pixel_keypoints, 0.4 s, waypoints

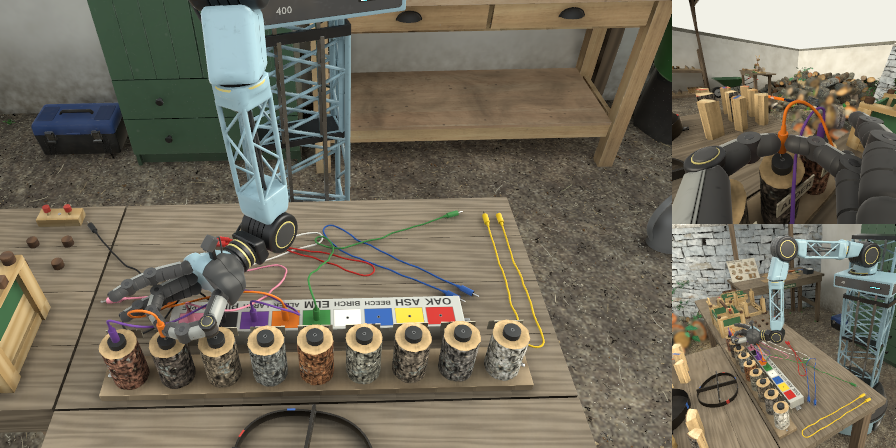R -293 175 977, -60 61 -53, -80 -41 44, 4, tips 0 -16 158, 30 93 176, 0 11 161, -30 93 177. Camera 1751, -1 -73 -69

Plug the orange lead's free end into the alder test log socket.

R378591511331661508324653506t500514492i500500500m500477485r500500500
